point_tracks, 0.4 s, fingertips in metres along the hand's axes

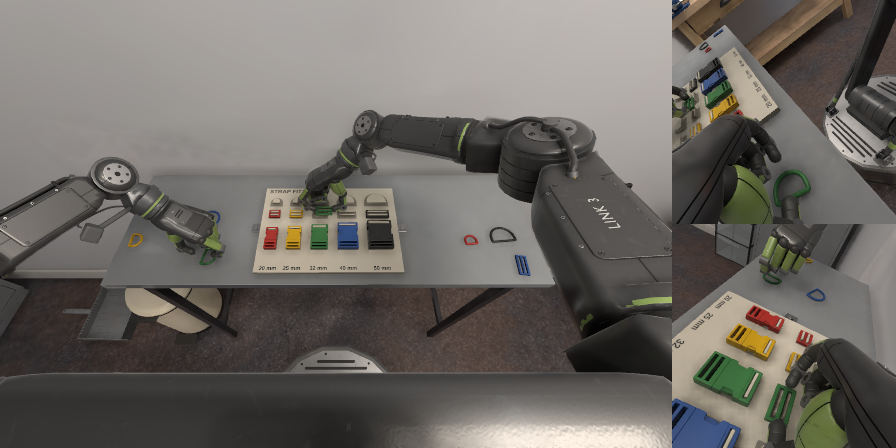R -30 -30 659, 0 76 65, -100 1 -1, 22, tips 17 21 107, 17 71 108, 6 45 64, -10 41 58, -22 41 52. L -295 70 607, 0 65 76, -99 -12 10, 23, tips 17 -21 107, 16 -73 108, 6 -44 74, -10 -40 66, -21 -39 60. Base. Head 0 57. Camera 569, 0 -54 -84
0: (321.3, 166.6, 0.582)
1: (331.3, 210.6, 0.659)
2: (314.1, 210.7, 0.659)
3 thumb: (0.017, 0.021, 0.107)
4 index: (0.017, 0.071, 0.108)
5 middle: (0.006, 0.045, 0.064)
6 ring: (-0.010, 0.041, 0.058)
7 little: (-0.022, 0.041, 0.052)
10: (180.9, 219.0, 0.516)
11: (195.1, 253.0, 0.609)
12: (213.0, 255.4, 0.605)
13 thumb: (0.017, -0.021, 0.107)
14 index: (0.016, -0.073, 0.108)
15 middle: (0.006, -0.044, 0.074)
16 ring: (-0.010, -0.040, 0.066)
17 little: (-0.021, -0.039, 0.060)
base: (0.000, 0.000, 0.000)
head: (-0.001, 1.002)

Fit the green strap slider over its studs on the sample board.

0: (316.8, 165.9, 0.587)
1: (323.9, 209.6, 0.665)
2: (312.9, 209.5, 0.665)
3 thumb: (0.017, 0.024, 0.106)
4 index: (0.018, 0.067, 0.107)
5 middle: (0.006, 0.044, 0.065)
6 ring: (-0.011, 0.042, 0.057)
7 little: (-0.021, 0.041, 0.053)
10: (181.0, 219.0, 0.515)
11: (195.1, 252.9, 0.609)
12: (213.2, 255.4, 0.605)
13 thumb: (0.016, -0.020, 0.107)
16 ring: (-0.010, -0.040, 0.065)
17 little: (-0.021, -0.039, 0.059)
